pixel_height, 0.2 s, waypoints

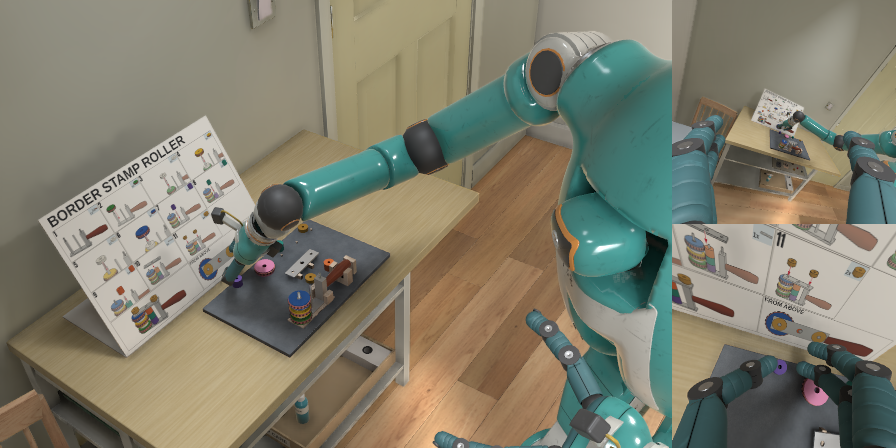R -234 935 1076, -47 81 37, 33 -23 92, 25, tips 0 -16 139, 12 33 145, -12 21 145. L 124 601 501, -69 7 72, 63 -43 65, 126, tips 0 75 145, 12 -74 147, -12 -74 147. Base. Camera 993, -3 62 78, 100 5 0

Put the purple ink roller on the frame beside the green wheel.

R232265054500500500506t500496504i500502501m500502501 B500500500
